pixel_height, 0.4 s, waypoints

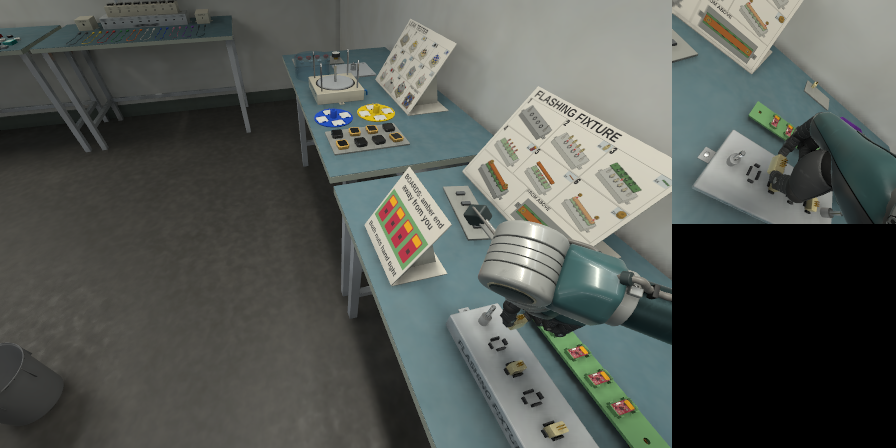R 293 452 231, -1 100 -1, 97 1 23, 9, tips 15 31 124, 16 65 125, 6 45 63, -10 42 56, -22 42 51. Base. Camera 593, 0 71 70, 100 0 0

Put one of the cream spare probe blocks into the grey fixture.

R512324117501500500491t501511497i501490498r500500500l500500500 B500500500
